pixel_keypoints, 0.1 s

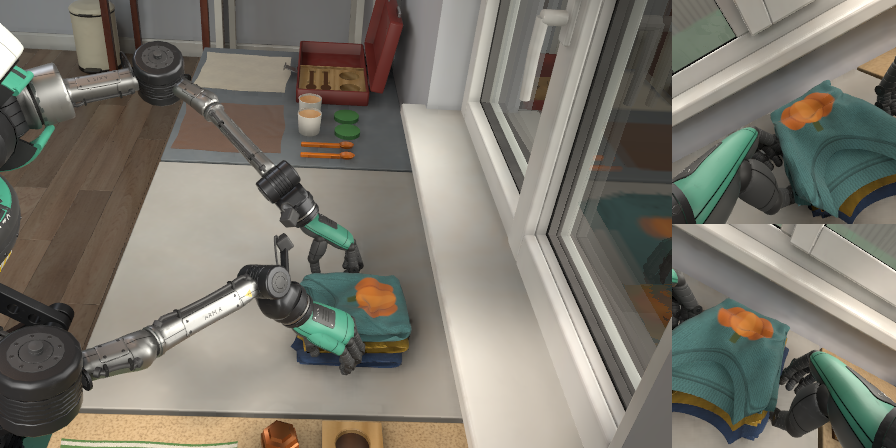R -11 213 1118, -5 69 73, 100 7 1, 33, tips 15 23 125, 21 71 126, 4 71 125, -13 71 122, -27 73 109. L -5 108 1267, -3 91 41, -100 0 -8, 33, tips 12 -22 124, 22 -71 126, 4 -70 125, -13 -71 122, -28 -73 109. Base. Camera 870, 6 -81 -58

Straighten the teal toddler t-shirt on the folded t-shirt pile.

R495622503478683503506685503t500501500i502495499m500499500r500501500l500500500 L499500497484586497508585497t511497500i500500499m500500500r500499500l500500500 B500500500
